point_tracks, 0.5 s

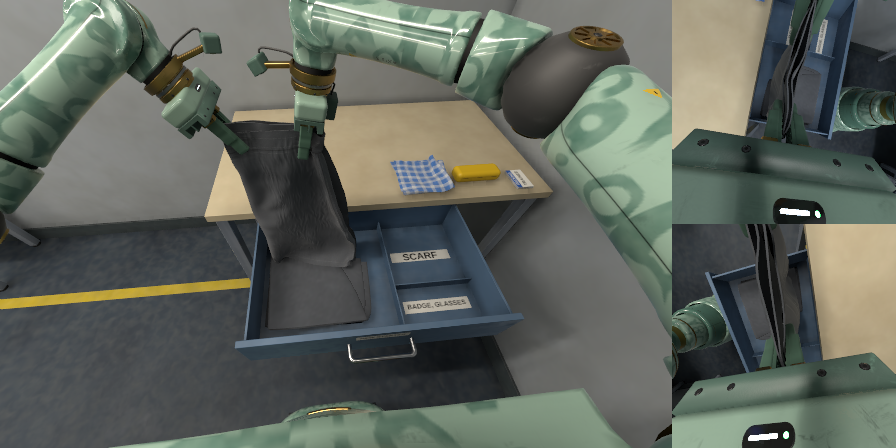R -63 -143 496, -20 62 76, -9 -79 61, 6. L -177 -149 477, 52 48 71, 10 79 -61, 7. Base. Head -6 52. Camera 1388, 0 -62 -79
0: (310.1, 85.9, 0.404)
1: (302.5, 153.6, 0.488)
2: (302.4, 145.3, 0.504)
10: (178.9, 88.4, 0.392)
11: (239.3, 147.5, 0.469)
12: (241.1, 138.8, 0.485)
base: (0.000, 0.000, 0.000)
head: (-0.100, 0.902)

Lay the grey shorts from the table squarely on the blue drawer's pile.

0: (311.3, 98.4, 0.388)
1: (303.1, 166.3, 0.471)
2: (302.9, 157.6, 0.487)
10: (173.9, 101.5, 0.375)
11: (237.5, 160.4, 0.452)
12: (239.3, 151.5, 0.467)
